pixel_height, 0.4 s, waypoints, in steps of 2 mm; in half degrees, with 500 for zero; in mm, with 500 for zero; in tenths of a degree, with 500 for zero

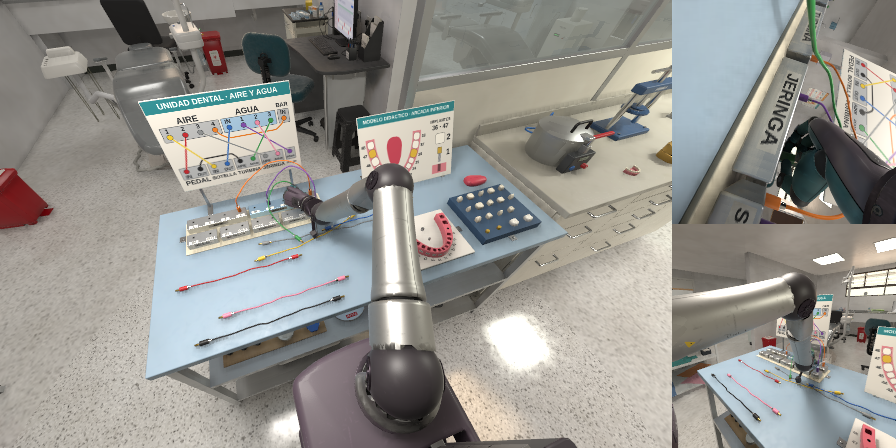R -155 746 779, 1 39 92, -100 -6 4, 0, tips 14 37 104, 18 58 107, 6 45 64, -10 42 57, -22 41 52. Base. Camera 1607, 0 77 64, 100 0 0

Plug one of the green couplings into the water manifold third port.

R298194424499500499500t507524483i506474480m500500500r500500500l500500500 B500500500
